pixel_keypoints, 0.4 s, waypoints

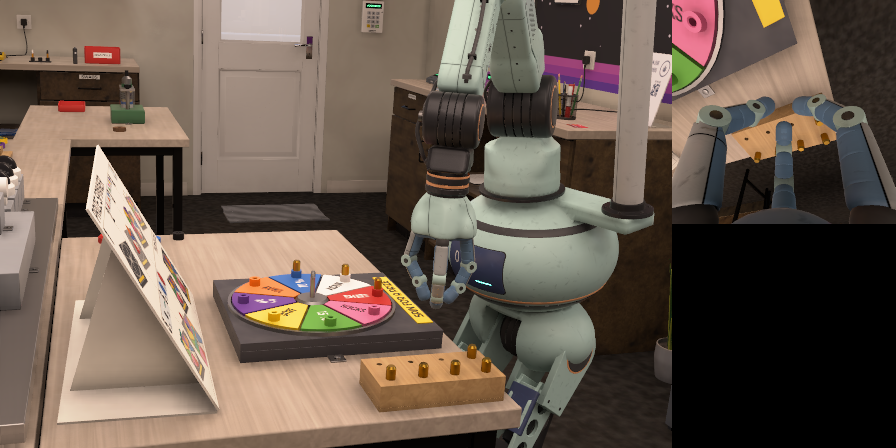R 144 101 1187, -6 96 26, 80 20 -57, 21, tips 0 -19 146, 16 9 147, -16 9 146. Base. Camera 500, 5 -97 -26

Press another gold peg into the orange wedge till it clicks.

R644516458623635459649647459t500500500i500500500m500500500 B500500500
